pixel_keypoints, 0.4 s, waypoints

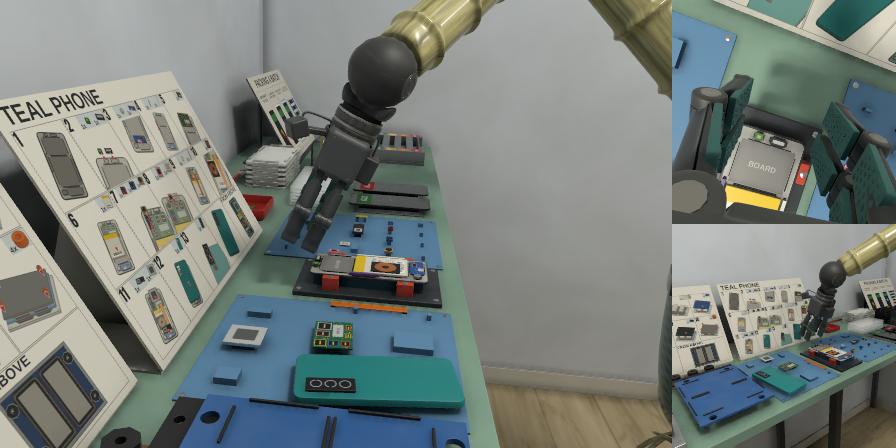R -42 3 764, -44 84 33, 6 -34 94, 60. Camera 338, 4 -94 -34

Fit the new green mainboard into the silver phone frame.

R504444300462608296470561323
